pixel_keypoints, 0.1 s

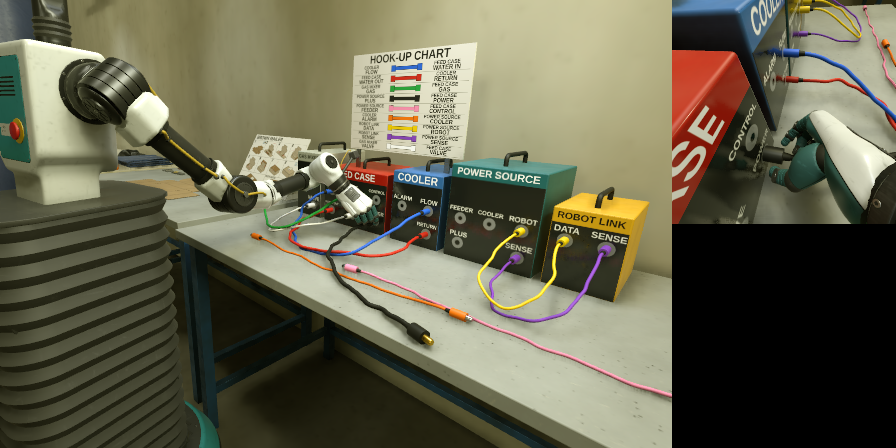R 106 -17 1225, 33 61 72, 64 42 -65, 21, tips 15 22 124, 15 72 125, 6 43 74, -10 41 65, -22 39 59. Base. Camera 377, 3 -96 -28

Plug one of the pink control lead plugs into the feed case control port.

R520441481525479480533484486t500500500i500499500m499500501r500500501l500500501
